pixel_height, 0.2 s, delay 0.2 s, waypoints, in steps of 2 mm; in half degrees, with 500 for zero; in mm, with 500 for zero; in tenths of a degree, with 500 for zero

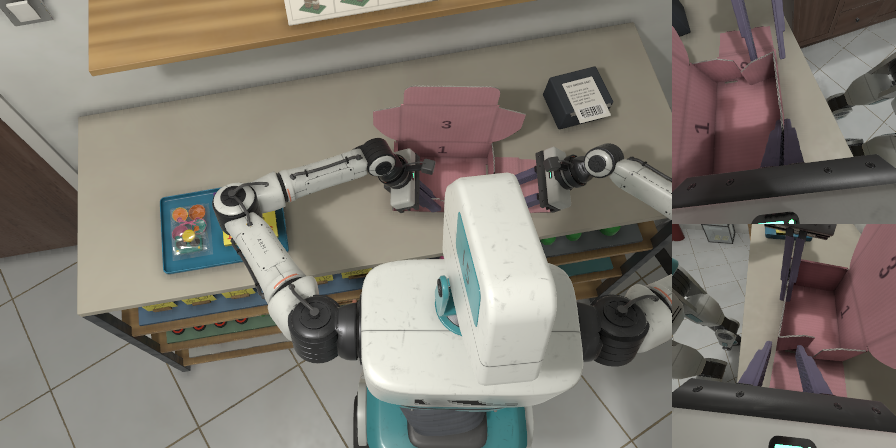R 284 1350 603, -67 74 3, 4 0 100, 45. L 135 1362 598, 50 86 -5, -6 -2 -100, 3. Base. Camera 2240, -7 92 38, 100 7 0

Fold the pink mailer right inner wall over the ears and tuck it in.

R507197445500500500500 L433204439500500500497 B500500500
